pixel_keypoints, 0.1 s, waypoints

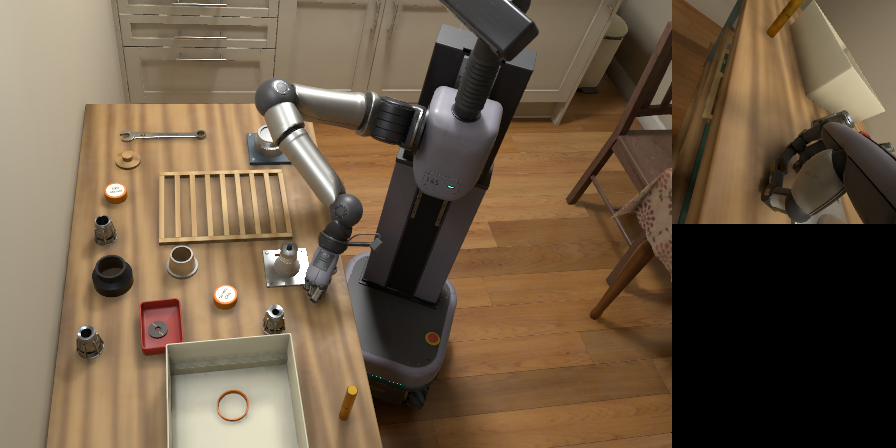R -35 153 1409, -13 65 75, -45 64 -62, 6, tips 15 25 90, 15 51 91, 6 37 59, -8 34 52. Base. Camera 1164, 13 -65 -75

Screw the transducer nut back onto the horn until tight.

R495518454490567456485576459t501506498i501494497m500500496r500500496 B500499500
